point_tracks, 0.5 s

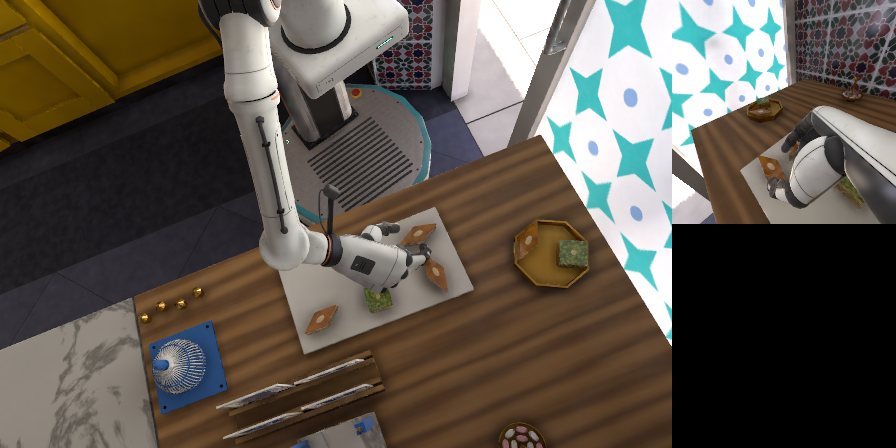R 155 32 964, 53 -24 81, 76 55 -33, 32, tips 21 29 176, 22 104 178, 8 62 105, -14 57 94, -30 55 84. Base. Camera 1011, -18 -32 -93
0: (382.3, 254.4, 0.866)
1: (397.2, 231.2, 0.973)
2: (417.0, 244.9, 0.955)
3: (0.021, 0.029, 0.176)
4: (0.022, 0.104, 0.178)
5: (0.008, 0.062, 0.105)
6: (-0.014, 0.057, 0.094)
7: (-0.030, 0.055, 0.084)
base: (0.000, 0.000, 0.000)

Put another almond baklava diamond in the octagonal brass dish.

0: (387.1, 252.0, 0.879)
1: (402.2, 229.4, 0.985)
2: (421.5, 243.1, 0.967)
3: (0.021, 0.030, 0.176)
4: (0.021, 0.104, 0.177)
5: (0.008, 0.062, 0.106)
7: (-0.030, 0.055, 0.085)
